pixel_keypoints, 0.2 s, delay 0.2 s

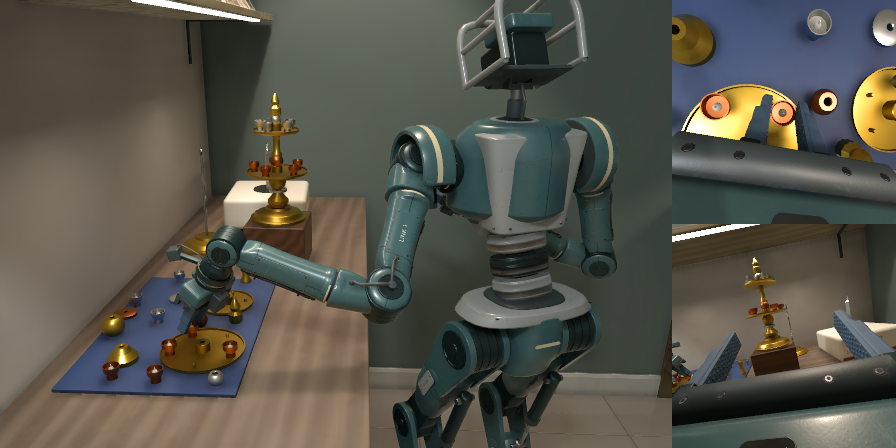R 227 -109 1508, -91 -41 4, 18 -31 93, 110. L -290 197 1116, -44 75 49, 46 -28 84, 27. Base. Camera 577, 0 -95 -31

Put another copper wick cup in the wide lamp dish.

L374585501364638505344657497 B500500500
